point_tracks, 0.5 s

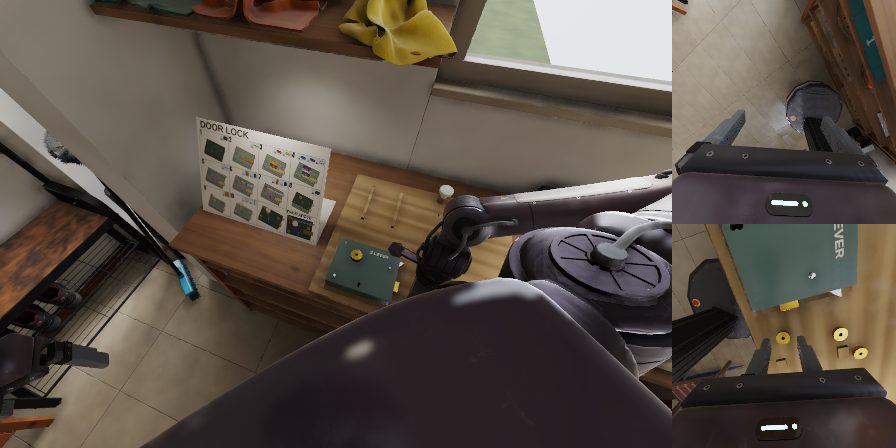R 199 175 626, 0 57 82, 49 -72 49, 37. L -409 231 362, 0 57 82, 86 -42 28, 110. Base. Head -30 56. Camera 694, 0 -56 -83
0: (429.9, 274.2, 0.527)
1: (411.0, 303.3, 0.611)
2: (418.5, 283.6, 0.640)
10: (-55.3, 378.4, 0.263)
11: (102.3, 357.4, 0.380)
12: (-4.6, 411.2, 0.344)
base: (0.000, 0.000, 0.000)
head: (-0.527, 0.969)

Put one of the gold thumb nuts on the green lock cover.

0: (431.7, 280.2, 0.538)
1: (414.7, 308.8, 0.622)
2: (418.4, 287.6, 0.653)
10: (-55.2, 377.7, 0.263)
11: (102.2, 356.9, 0.381)
12: (-4.7, 410.6, 0.344)
head: (-0.525, 0.969)
